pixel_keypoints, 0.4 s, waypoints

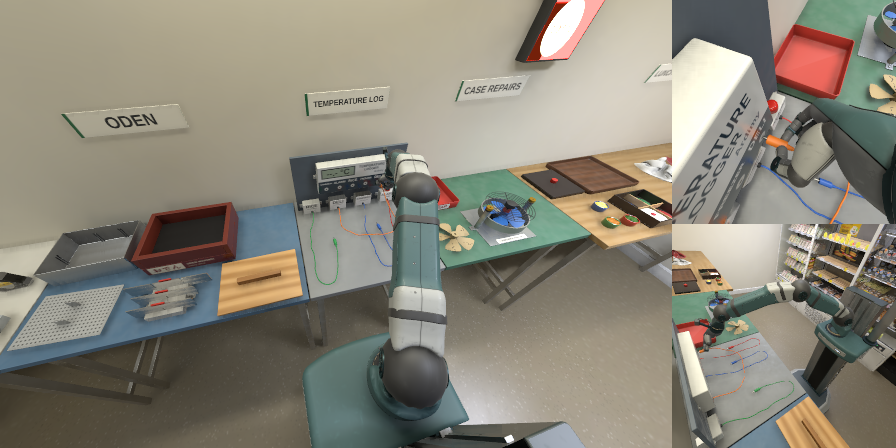R 202 -173 1044, -56 25 79, 83 19 52, 2, tips 17 34 106, 18 57 109, 6 46 62. Base. Camera 794, 0 -68 -74

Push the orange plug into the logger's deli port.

R562427501541442504543443498t503516491i504483489m500500500 B500500500
